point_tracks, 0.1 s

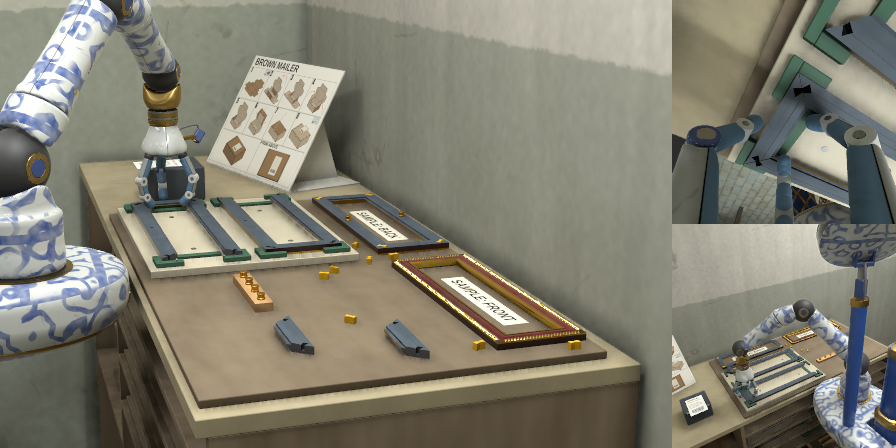R -340 -52 2242, 0 97 25, 30 24 -92, 57, tips 0 -36 147, 32 18 147, -33 19 147. Base. Camera 554, 0 -97 -25
0: (162.9, 137.9, 2.212)
1: (162.1, 193.0, 2.278)
2: (168.2, 201.3, 2.206)
3: (0.000, -0.036, 0.147)
4: (0.032, 0.018, 0.147)
5: (-0.033, 0.019, 0.147)
base: (0.000, 0.000, 0.000)

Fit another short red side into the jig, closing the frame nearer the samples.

0: (162.8, 136.5, 2.211)
1: (162.2, 191.8, 2.276)
2: (168.0, 199.8, 2.207)
3: (0.000, -0.035, 0.147)
4: (0.031, 0.017, 0.147)
5: (-0.030, 0.018, 0.147)
